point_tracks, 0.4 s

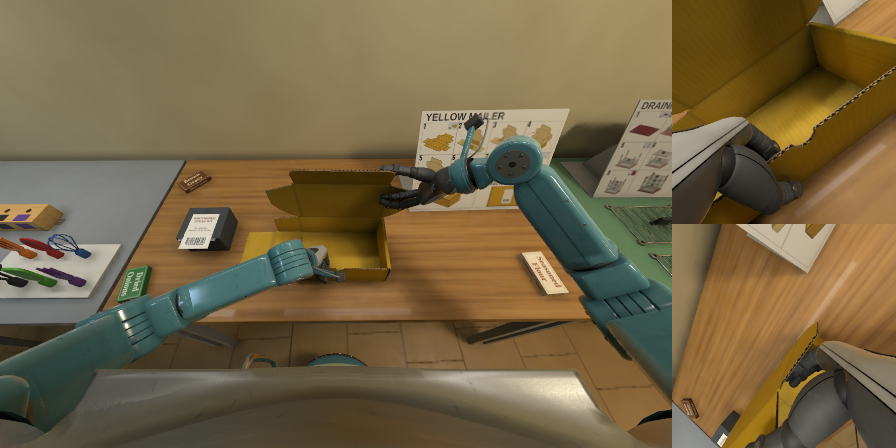R 111 -84 494, -97 -9 23, 17 46 87, 82, tips 19 -3 125, 18 93 126, 4 94 125. L -31 142 606, 17 74 65, -4 67 -74, 0, tips 17 -36 124, 22 -49 123, 5 -49 122. Base. Head 0 55. Camera 593, 0 -58 -82
0: (443.9, 188.2, 0.466)
1: (385.8, 169.7, 0.450)
2: (384.5, 198.0, 0.539)
3: (0.019, -0.003, 0.125)
4: (0.018, 0.093, 0.126)
5: (0.004, 0.094, 0.125)
10: (313.3, 245.8, 0.528)
11: (323.3, 278.7, 0.599)
12: (323.8, 272.5, 0.614)
13: (0.017, -0.036, 0.124)
14: (0.022, -0.049, 0.123)
15: (0.005, -0.049, 0.122)
base: (0.000, 0.000, 0.000)
head: (-0.001, 0.956)

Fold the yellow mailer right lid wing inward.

0: (443.7, 195.4, 0.473)
1: (385.5, 185.2, 0.459)
2: (385.8, 197.7, 0.545)
3: (0.016, 0.008, 0.126)
4: (0.021, 0.088, 0.127)
5: (0.004, 0.091, 0.125)
10: (312.3, 247.6, 0.536)
11: (322.0, 280.3, 0.606)
12: (322.6, 274.2, 0.621)
13: (0.017, -0.054, 0.117)
14: (0.020, -0.042, 0.120)
15: (0.005, -0.048, 0.123)
